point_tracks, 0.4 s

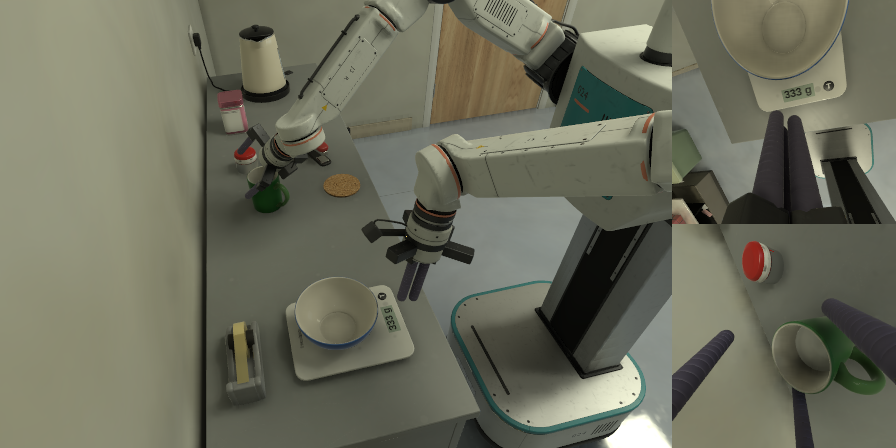R -195 -128 1080, -51 25 82, 84 -8 54, 116. L 125 121 763, -15 82 56, -18 -58 80, 8. Camera 1524, -4 -73 -68
0: (275.6, 153.3, 0.981)
1: (230.1, 172.1, 1.043)
2: (281.3, 171.3, 1.116)
10: (424.2, 237.1, 0.696)
11: (403.5, 286.1, 0.774)
12: (408.5, 297.4, 0.752)

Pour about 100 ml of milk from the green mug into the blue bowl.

0: (275.0, 164.4, 1.009)
1: (230.7, 182.2, 1.070)
2: (280.5, 180.8, 1.144)
10: (474.8, 257.1, 0.614)
11: (447.8, 312.0, 0.688)
12: (452.9, 321.5, 0.672)
